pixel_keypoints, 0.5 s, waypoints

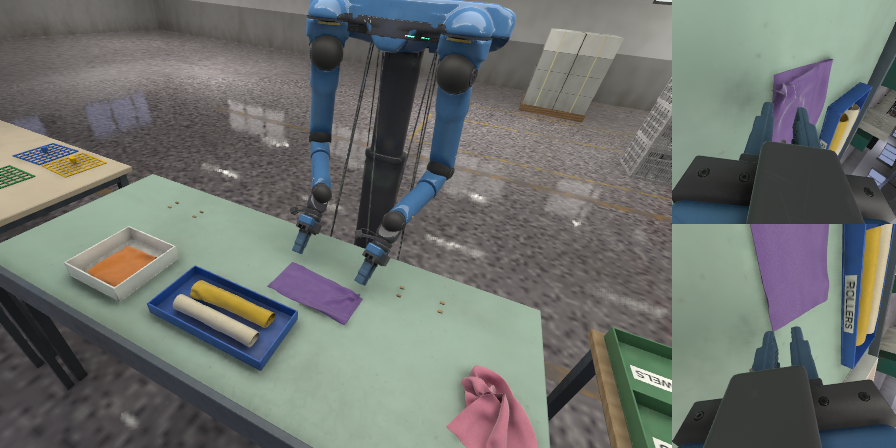R -138 93 1186, -38 92 -11, -27 -22 -94, 18. L 84 187 1084, -50 87 -5, -40 -28 -88, 25. Base. Camera 824, 8 -81 -58

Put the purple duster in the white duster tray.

R472474462464523482459522467 L542516467521564474528566481 B500500500
